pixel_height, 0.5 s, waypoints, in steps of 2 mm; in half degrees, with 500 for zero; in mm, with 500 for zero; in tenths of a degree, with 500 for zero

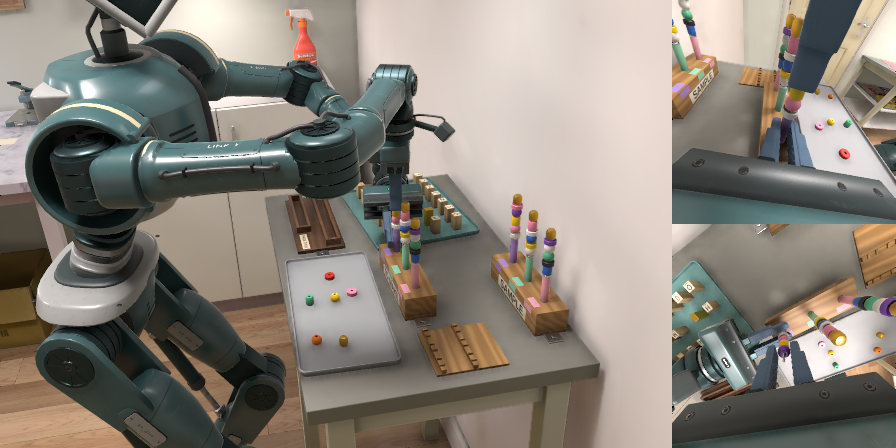R 75 531 1081, 0 100 0, -9 0 -100, 19. L 75 612 1083, 0 34 -94, -100 0 0, 11. Base. Camera 1478, -3 47 88, 100 6 0

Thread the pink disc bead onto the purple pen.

R388200473500499500509 L395239433500501500489 B500500500
